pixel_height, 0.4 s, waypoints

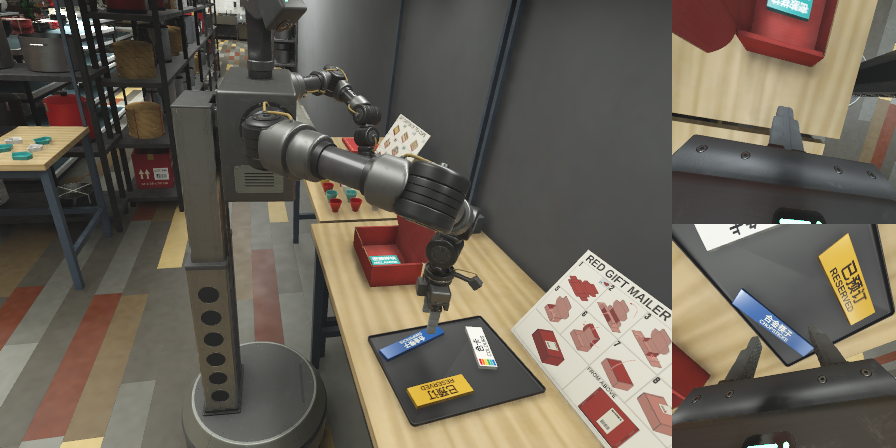R 274 672 766, 0 100 0, -7 0 -100, 66. L 153 625 1401, 6 94 -34, -98 0 -17, 0. Base. Camera 787, 3 48 88, 100 -6 0

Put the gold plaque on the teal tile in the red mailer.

R448360110500454500500 L365192162 B500500500
